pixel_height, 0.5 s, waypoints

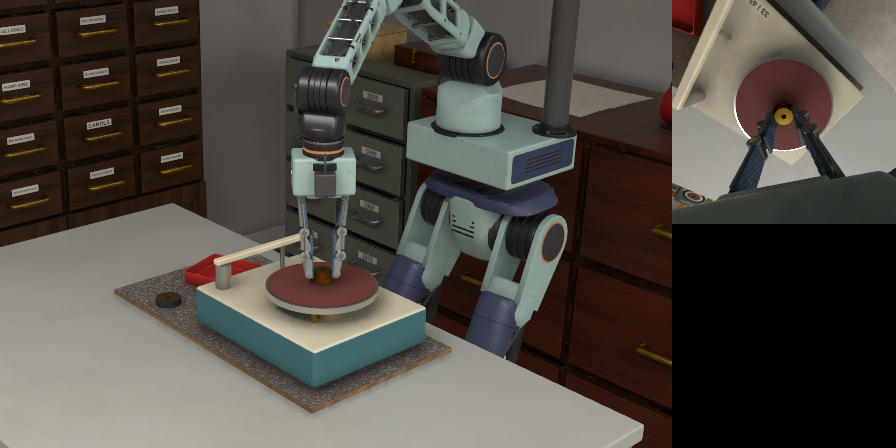R -8 679 1589, 1 100 0, 100 -1 9, 29. Base. Camera 828, 1 36 93, 100 -2 0

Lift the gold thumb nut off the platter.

R320259152498373499488 B500500500
